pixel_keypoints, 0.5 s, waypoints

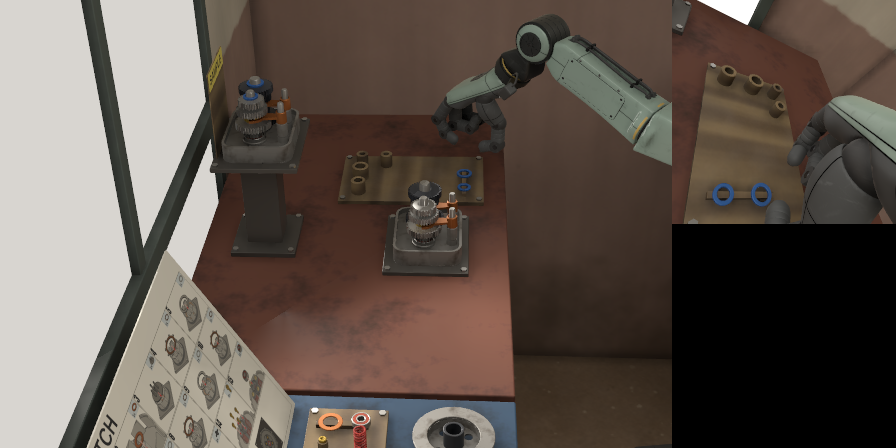R 241 -137 2011, 5 84 54, -81 -28 51, 25, tips 22 27 128, 22 89 132, 8 53 90, -13 48 79. Base. Camera 1079, -5 -83 -55

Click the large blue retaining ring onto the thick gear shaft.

R636295507644388508625379506t500502500i500498499m500500501r500500500 B500500500
